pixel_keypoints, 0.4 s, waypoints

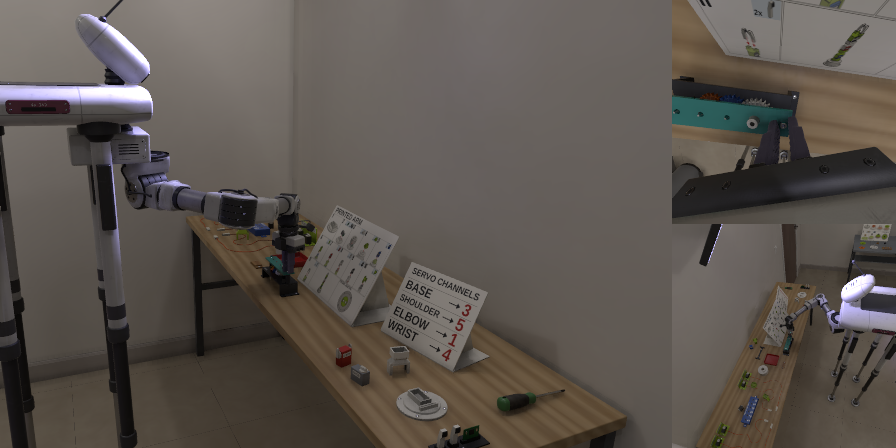R -159 149 1896, -3 96 27, 73 20 -65, 14. Base. Camera 741, 3 -96 -27

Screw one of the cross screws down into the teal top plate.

R452514500449564498454566502 B500500500
